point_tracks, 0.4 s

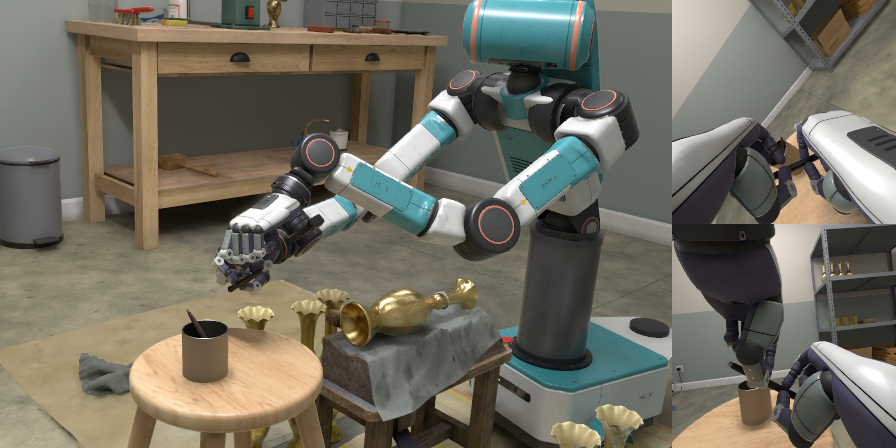R -161 106 1222, -5 74 -67, -84 -40 -38, 0, tips 17 38 104, 19 55 103, 7 32 70, -8 29 65, -17 30 57. L -139 82 1206, -7 100 6, 78 1 63, 0, tips 18 -38 104, 19 -57 103, 7 -33 77, -9 -29 70, -18 -31 62. Camera 984, 5 -96 -27
0: (244.9, 233.2, 1.302)
1: (240.8, 291.1, 1.225)
2: (229.8, 286.5, 1.218)
3: (0.017, 0.038, 0.104)
4: (0.019, 0.055, 0.103)
5: (0.007, 0.032, 0.070)
6: (-0.008, 0.029, 0.065)
7: (-0.017, 0.030, 0.057)
10: (252.4, 199.1, 1.199)
11: (253.2, 274.2, 1.213)
12: (242.5, 274.6, 1.200)
13: (0.018, -0.038, 0.104)
14: (0.019, -0.057, 0.103)
15: (0.007, -0.033, 0.077)
16: (-0.009, -0.029, 0.070)
17: (-0.018, -0.031, 0.062)

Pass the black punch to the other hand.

0: (244.9, 233.1, 1.302)
1: (240.9, 291.0, 1.225)
2: (229.7, 286.4, 1.218)
3: (0.018, 0.042, 0.101)
4: (0.020, 0.050, 0.100)
5: (0.007, 0.032, 0.071)
6: (-0.008, 0.029, 0.063)
7: (-0.016, 0.030, 0.058)
10: (252.5, 199.2, 1.199)
11: (254.0, 274.2, 1.213)
12: (241.7, 274.6, 1.199)
13: (0.017, -0.031, 0.104)
14: (0.018, -0.064, 0.105)
15: (0.007, -0.035, 0.085)
16: (-0.008, -0.030, 0.075)
17: (-0.018, -0.032, 0.066)
